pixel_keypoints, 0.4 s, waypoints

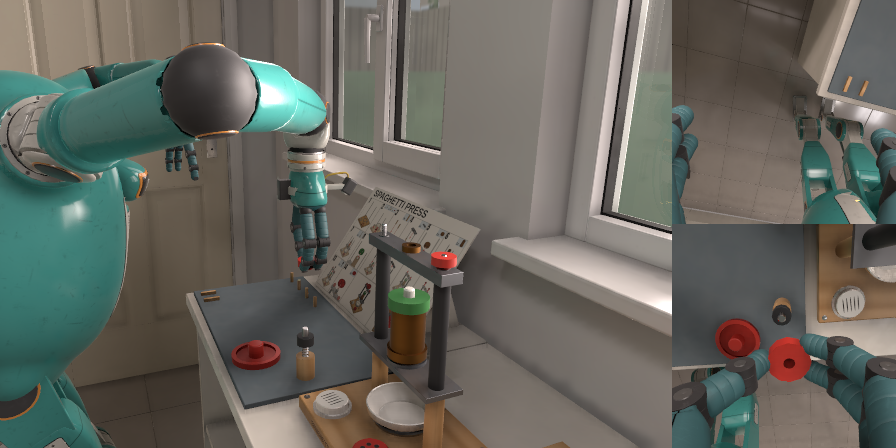R -48 55 902, -1 96 26, 37 25 -89, 20, tips 0 -17 145, 12 19 146, -12 21 146. L -376 -134 1358, -1 97 26, 57 22 -79, 126, tips 0 75 145, 12 -74 147, -12 -74 147. Base. Camera 521, 1 -96 -27

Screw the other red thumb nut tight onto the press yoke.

R486394450479506440492511463t500528486i500477491m500475490 L344344500 B500500500
